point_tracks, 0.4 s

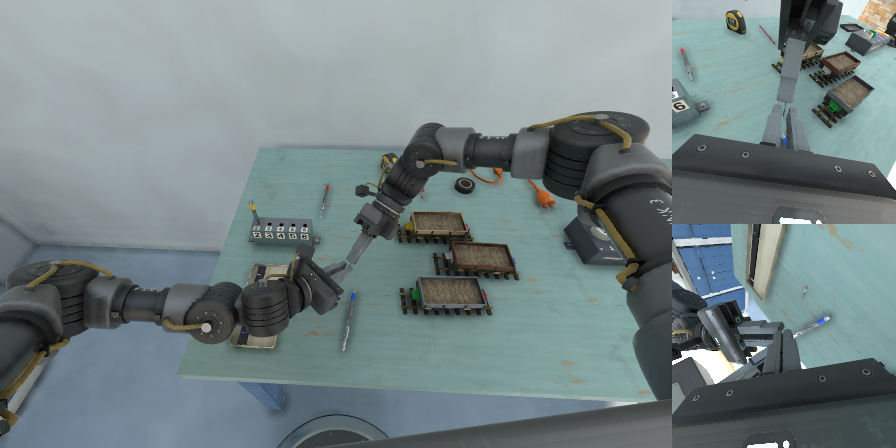R 38 74 641, -53 83 17, 48 13 87, 1. L 18 99 634, 65 -19 74, 69 56 -46, 9. Base. Head -6 50. Camera 1484, 0 -64 -76
0: (382.5, 211.2, 0.621)
1: (350.2, 256.4, 0.632)
2: (354.3, 256.7, 0.651)
10: (303.5, 287.5, 0.545)
11: (347.9, 272.6, 0.628)
12: (338.5, 264.1, 0.641)
base: (0.000, 0.000, 0.000)
head: (-0.109, 0.870)

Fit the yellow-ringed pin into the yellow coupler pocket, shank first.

0: (384.6, 207.8, 0.619)
1: (352.6, 253.6, 0.631)
2: (357.2, 253.6, 0.652)
10: (303.0, 288.3, 0.542)
11: (347.3, 273.6, 0.626)
12: (337.6, 265.3, 0.639)
